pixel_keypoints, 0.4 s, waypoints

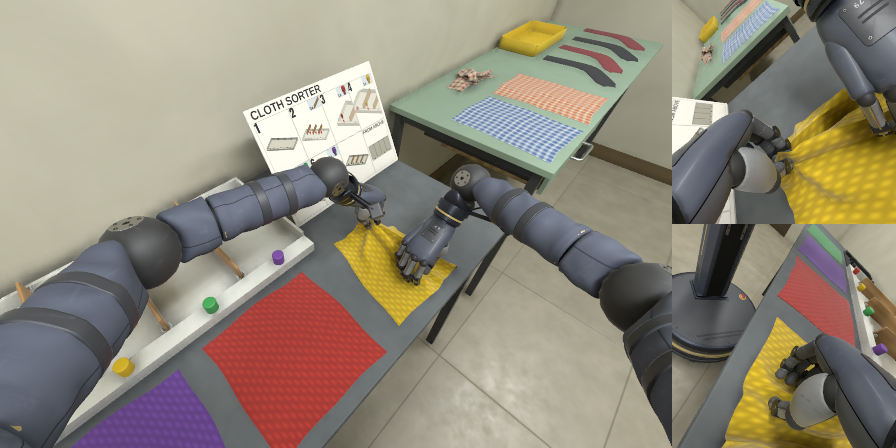R 189 112 698, -1 70 72, -77 45 -45, 22, tips 15 29 124, 21 66 125, 4 66 125, -12 66 122, -28 68 109. L 76 3 749, 1 67 74, -74 51 -45, 0, tips 16 -48 121, 23 -58 126, 5 -55 125, -13 -51 122, -28 -53 109. Base. Head 0 47. Camera 596, 0 -68 -73

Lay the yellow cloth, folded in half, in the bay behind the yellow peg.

R596521503587571495581578510t505540482i499478493m500487496r500494500l500495500 L534443501t505467479i496525488m500511494r500500500l500500500 B500500500
